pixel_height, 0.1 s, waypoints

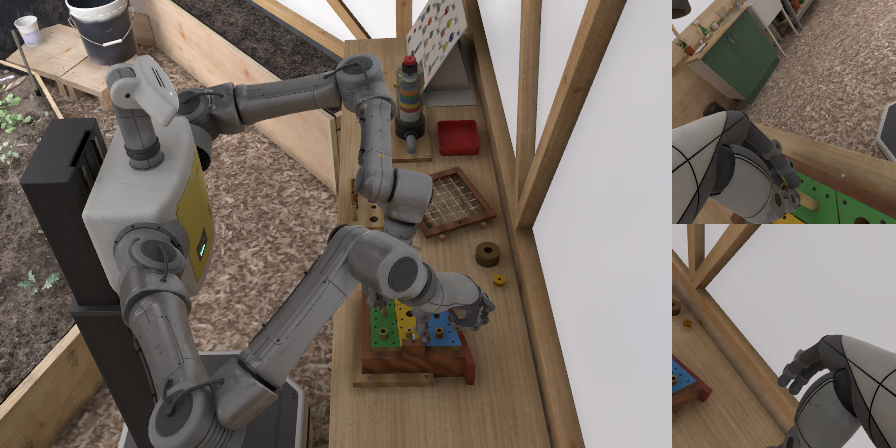R 114 926 730, 0 100 1, 95 0 32, 66, tips 12 10 134, 25 92 135, 7 92 135, -11 43 71. L 13 1119 970, 7 100 3, 59 -7 81, 3, tips 17 -40 134, 25 -56 135, 7 -61 135, -11 -46 61. Base. Camera 1268, -5 69 73, 100 7 0

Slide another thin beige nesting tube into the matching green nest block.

R448325342500500501501t500499500i501500500m500500500r500500500 L383301120492500506497t498498499i500499500m500502499r500502503 B500500500
